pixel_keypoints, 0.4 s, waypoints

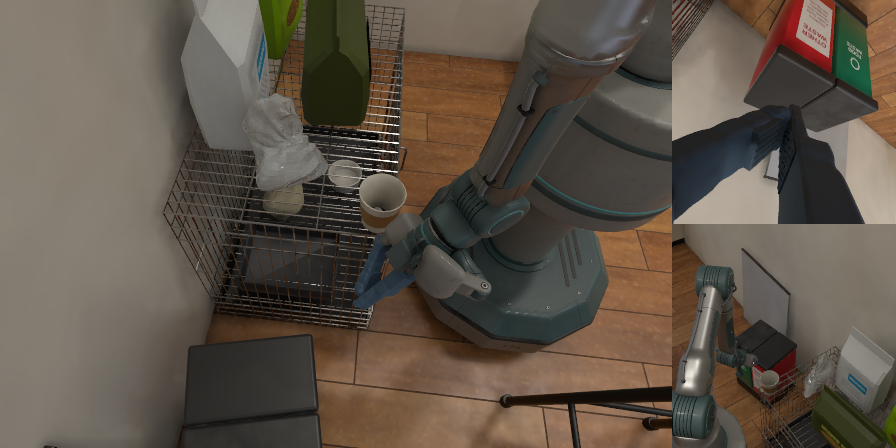R 43 117 677, -62 60 50, 38 79 -47, 0. Camera 1190, 4 -52 -85

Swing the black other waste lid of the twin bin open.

R572667584514689581516706581
